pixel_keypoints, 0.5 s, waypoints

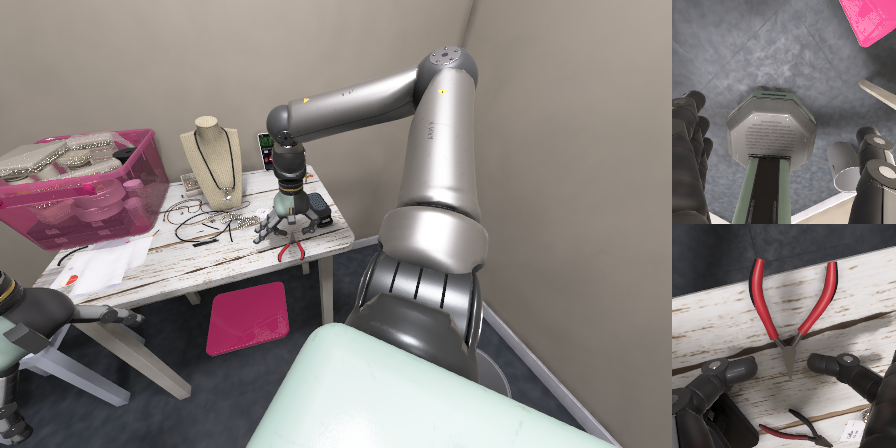R -120 30 667, -6 78 62, -97 8 -21, 39, tips 0 -31 129, 23 100 131, 0 26 130, -23 99 132. L -372 202 339, 0 78 63, 43 -57 70, 126, tips 0 76 145, 23 -74 147, 0 -74 147, -23 -74 147. Camera 477, 0 -77 -63

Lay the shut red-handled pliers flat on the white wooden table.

R454475533466524528448526531t500503499i500503497m500501500r500503498 L173642501297641501175792501
